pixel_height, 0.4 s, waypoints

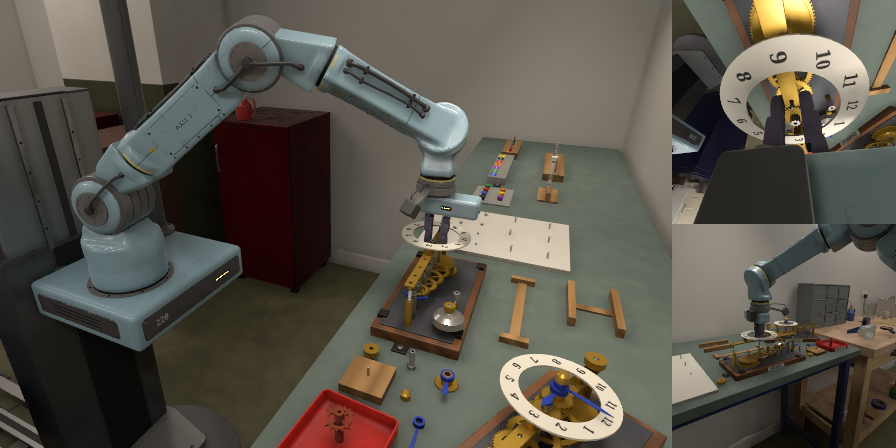R 176 349 720, 0 100 -1, 90 0 -43, 16. Base. Camera 461, 0 41 91, 100 0 0

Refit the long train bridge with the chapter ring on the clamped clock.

R430241102500499500484
